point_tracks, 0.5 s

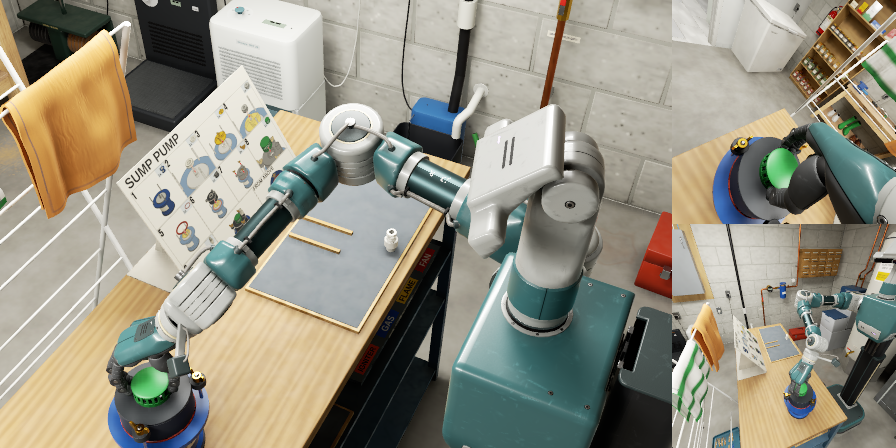R -287 247 1222, 1 72 70, -100 -2 3, 50, tips 15 12 124, 24 77 125, 6 76 124, -10 43 56, -22 42 51. Base. Camera 1194, -1 -72 -70
0: (134.2, 335.1, 1.139)
1: (171.0, 384.3, 1.221)
2: (126.1, 382.9, 1.223)
3: (0.015, 0.012, 0.124)
4: (0.024, 0.077, 0.125)
5: (0.006, 0.076, 0.124)
6: (-0.010, 0.043, 0.056)
7: (-0.022, 0.042, 0.051)
base: (0.000, 0.000, 0.000)

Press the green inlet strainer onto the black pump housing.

0: (134.2, 336.6, 1.141)
1: (167.2, 385.0, 1.224)
2: (132.2, 384.2, 1.226)
3: (0.019, 0.053, 0.112)
4: (0.022, 0.056, 0.121)
5: (0.006, 0.057, 0.119)
7: (-0.021, 0.041, 0.052)
